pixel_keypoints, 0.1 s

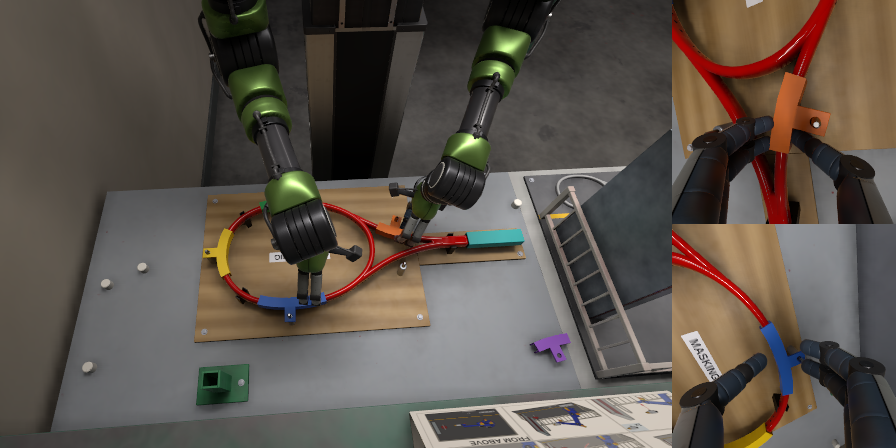R -44 119 735, -4 71 71, -9 70 -70, 34, tips 0 -26 145, 12 25 146, -12 25 147. L 155 19 873, -29 62 73, 17 -72 68, 16, tips 0 15 145, 12 -18 147, -12 -18 146. Base. Camera 825, 2 -46 -89

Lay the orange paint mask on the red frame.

R476528497480575496475609495t500500500i500500500m500500500 L591458501567506496566516507t500496499i500504499m500503500 B500500500
